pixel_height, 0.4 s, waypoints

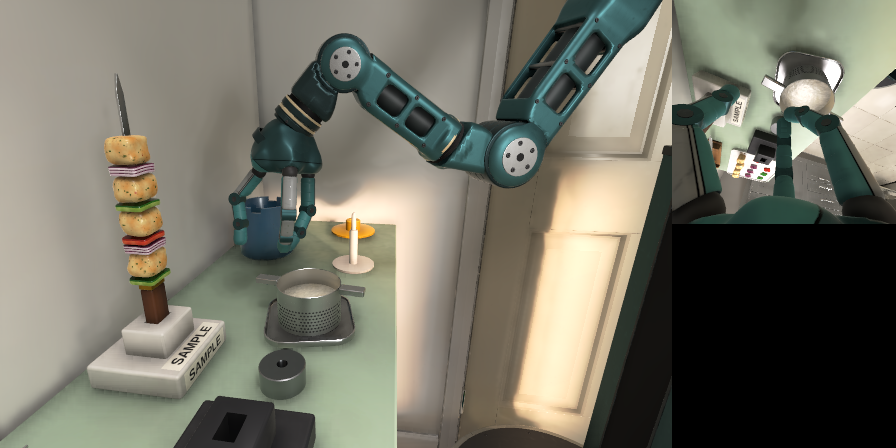R -73 171 466, -5 98 -18, 96 0 -26, 38, tips 0 -65 152, 8 4 153, -8 4 153. Camera 294, 0 30 95, 100 0 0

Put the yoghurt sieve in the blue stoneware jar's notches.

R284265084500500499476t500515500i496498499m504498499
